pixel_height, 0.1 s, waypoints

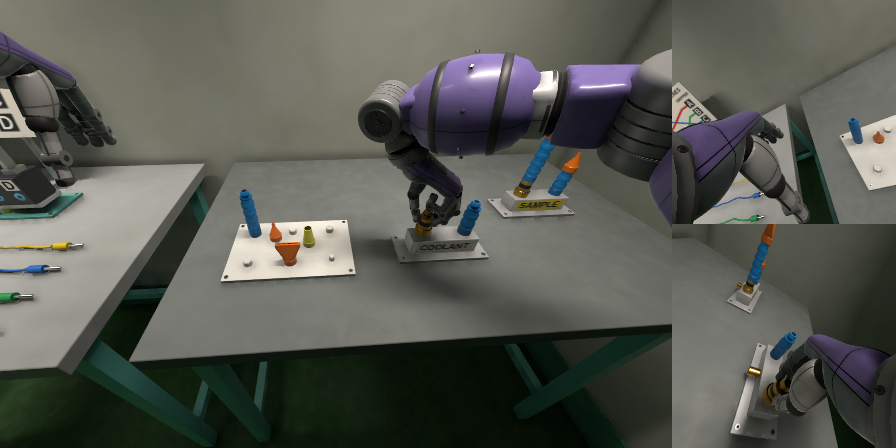R 180 306 390, 0 100 1, 98 0 -20, 18, tips 13 29 124, 24 62 124, 7 62 125, -10 43 56. L -316 135 301, 0 100 0, 30 0 -95, 96, tips 15 12 123, 21 -106 124, 4 -106 125, -13 -107 122. Camera 397, 0 64 77, 100 0 0

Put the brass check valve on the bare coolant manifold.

R427217090499538500485t504521493i498490498m500491497r500499501 L086152262500500500500
